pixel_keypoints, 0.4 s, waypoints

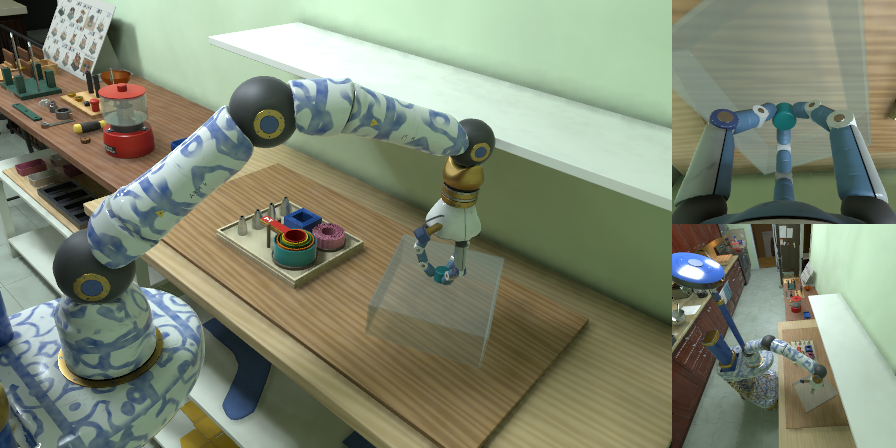R 191 86 1010, -7 84 53, -25 -53 81, 21, tips 0 -18 145, 16 9 146, -17 9 145. Base. Camera 1585, 6 -85 -52

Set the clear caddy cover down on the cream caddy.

R578434533572524540563513525t500517491i476486483m523487485 B500500500
